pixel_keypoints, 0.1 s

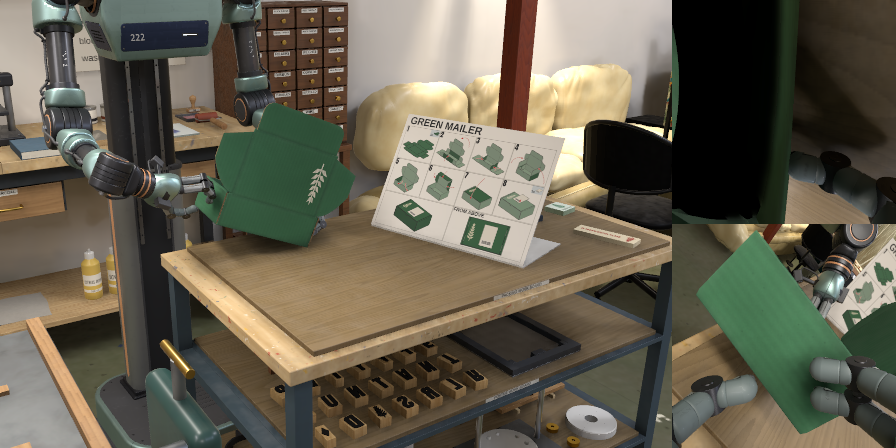R -291 -45 1615, 66 23 71, 70 -53 -48, 35, tips 0 -27 129, 12 25 130, -12 25 131. L -86 24 1748, -18 93 -32, 80 33 50, 5, tips 0 10 127, 12 -12 130, -12 -11 132. Base. Camera 636, 0 -94 -33

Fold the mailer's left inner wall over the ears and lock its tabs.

R323447500362477499375459501t500500500i500500500m500500500 L473446500467516499460512501t500492494i500503499m500507497 B500500500
